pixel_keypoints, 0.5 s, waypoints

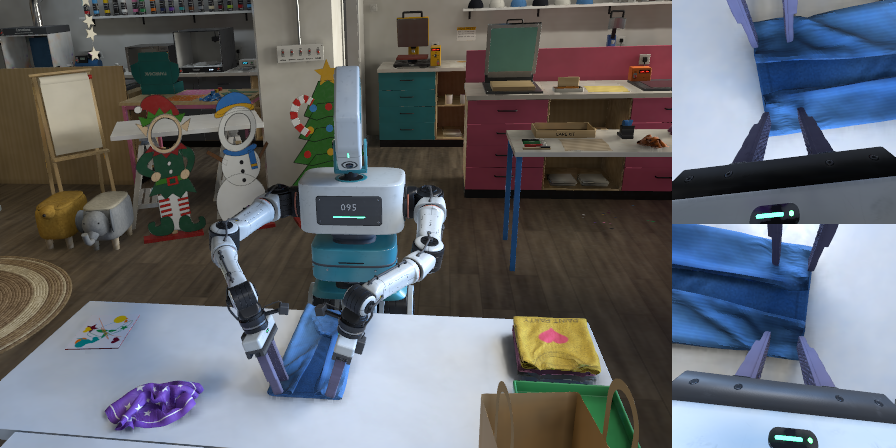R -144 409 1607, 33 90 29, -16 35 -92, 46. L -8 411 1586, -25 89 39, 16 -36 92, 47. Base. Camera 1725, -4 -93 -35

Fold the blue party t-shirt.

R428677503447728498442743509 L508683504497731498495748510
